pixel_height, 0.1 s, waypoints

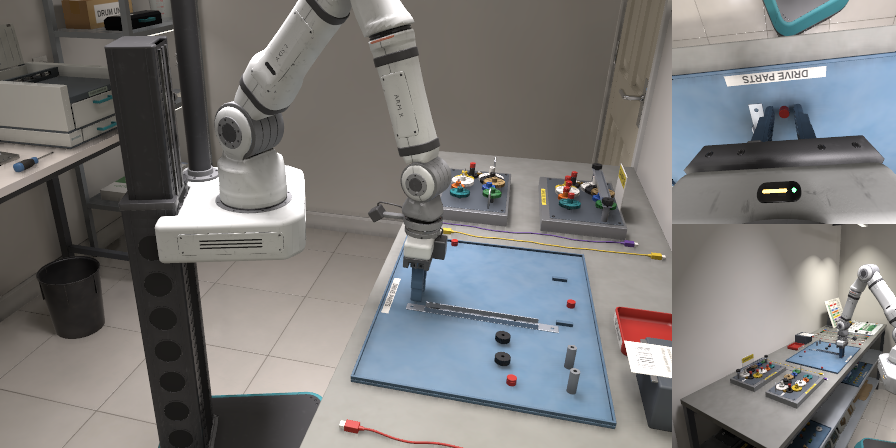R 153 594 988, -1 100 0, 28 0 96, 28. Base. Camera 615, 0 42 91, 100 0 0

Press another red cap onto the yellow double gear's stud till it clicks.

R417289021500500500472 B501500500
